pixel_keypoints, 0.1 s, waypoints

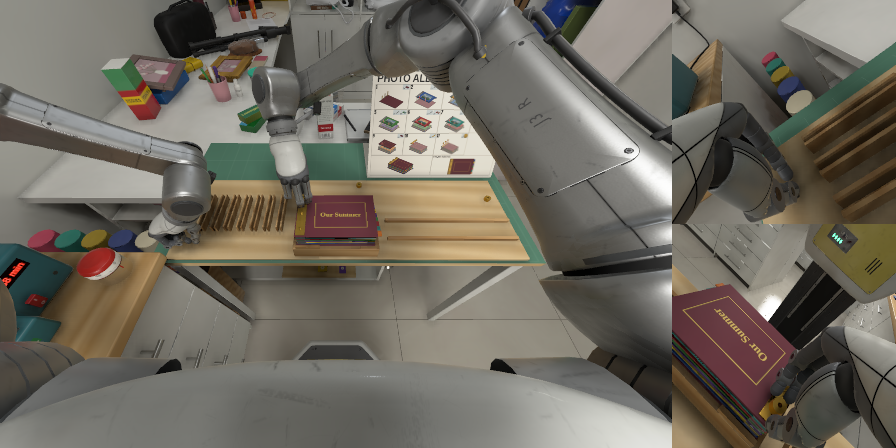R -85 -73 567, 0 57 82, 23 80 -56, 20, tips 16 33 134, 26 68 135, 7 69 136, -11 43 71. L -385 44 595, 0 57 82, 100 0 0, 0, tips 17 -42 133, 18 -61 134, 7 -47 79, -11 -44 69. Base. Head 0 55. Camera 537, 0 -57 -82

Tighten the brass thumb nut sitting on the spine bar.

R459399504464446507467466499t500500500m499500500r500500499 L329484510362525508352525508t499504501i499495501m500500500r500500499 B500500501 E499497
